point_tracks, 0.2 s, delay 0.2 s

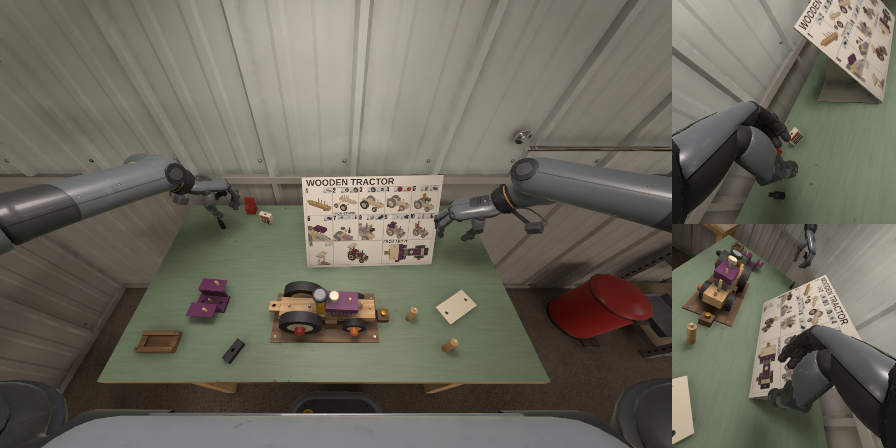R 322 28 646, 0 64 77, -94 -27 22, 43, tips 17 17 123, 26 77 125, 6 76 124, -13 40 67. L -329 -45 710, 2 66 75, -61 60 -51, 31, tips 16 -23 123, 26 -70 124, 6 -70 124, -13 -40 67. Base. Head 0 50. Camera 1527, 0 -64 -77
0: (472.0, 202.2, 0.554)
1: (464.6, 236.3, 0.639)
2: (440.5, 230.0, 0.653)
3: (0.017, 0.017, 0.123)
4: (0.026, 0.077, 0.125)
5: (0.006, 0.076, 0.124)
6: (-0.013, 0.040, 0.067)
10: (208.8, 175.9, 0.620)
11: (218.3, 213.1, 0.697)
12: (232.7, 203.5, 0.723)
13: (0.016, -0.023, 0.123)
14: (0.026, -0.070, 0.124)
15: (0.006, -0.070, 0.124)
16: (-0.013, -0.040, 0.067)
base: (0.000, 0.000, 0.000)
head: (0.002, 0.873)

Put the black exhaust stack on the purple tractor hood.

0: (472.0, 202.1, 0.554)
1: (464.6, 236.3, 0.639)
2: (440.4, 229.9, 0.653)
3: (0.017, 0.018, 0.123)
6: (-0.013, 0.041, 0.067)
10: (202.5, 179.6, 0.677)
11: (213.8, 214.1, 0.752)
12: (223.9, 203.6, 0.783)
14: (0.025, -0.070, 0.124)
head: (0.002, 0.874)
